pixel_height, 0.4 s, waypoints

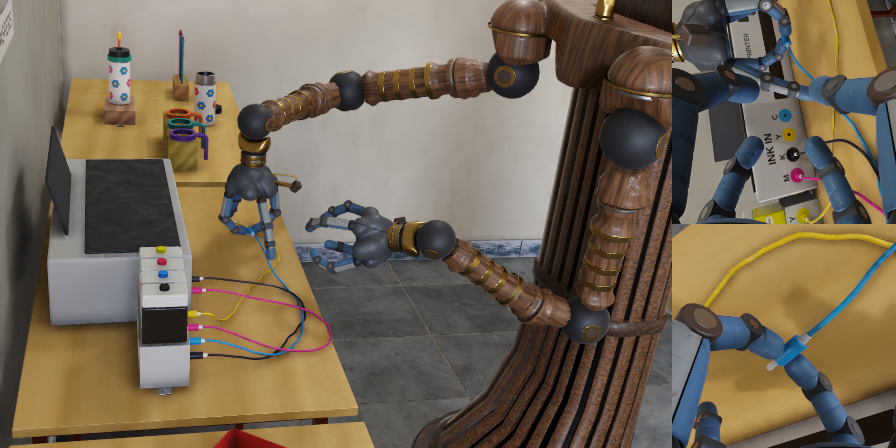R -131 906 1924, 0 100 0, -87 0 -48, 8, tips 0 -14 162, 125 0 172, 0 14 162, -123 0 175. L 42 834 1785, -83 27 49, 53 68 51, 66, tips 0 43 179, 42 0 179, 0 -42 179, -42 0 179. Base. Camera 959, 4 41 91, 100 -9 0

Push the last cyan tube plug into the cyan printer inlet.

R251233063500467500492t500504497i492500504m500493495r494500495 L321235125500500500501t500500500i500500500m500500500r500500500 B500500500
